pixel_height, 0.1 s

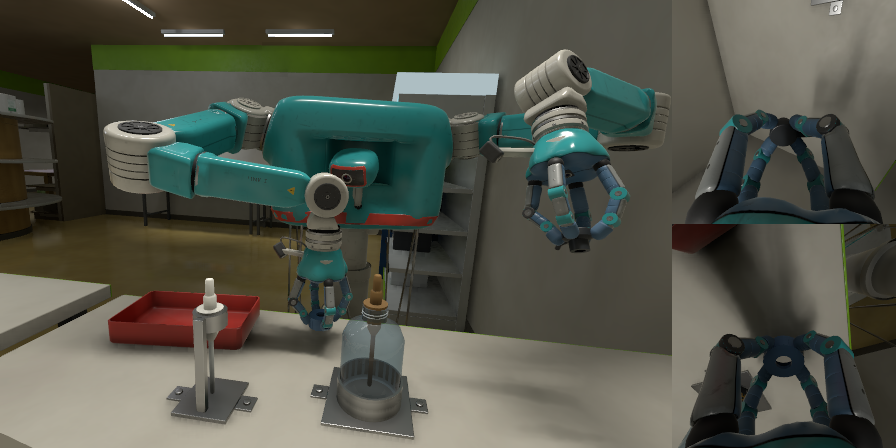R -14 264 518, 0 100 1, 95 0 32, 34, tips 0 -23 122, 23 0 122, 0 24 122, -25 0 122. L 282 66 364, -5 86 -50, -62 37 69, 23, tips 0 17 123, 18 0 122, 0 -19 122, -18 0 122. Base. Camera 309, 1 19 98, 100 -5 0

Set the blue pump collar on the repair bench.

R318327023500514500485t500513494i479500490m500478490r522500490 L575232244500500500485t500486493i479496488m502523487r521496488 B500500500
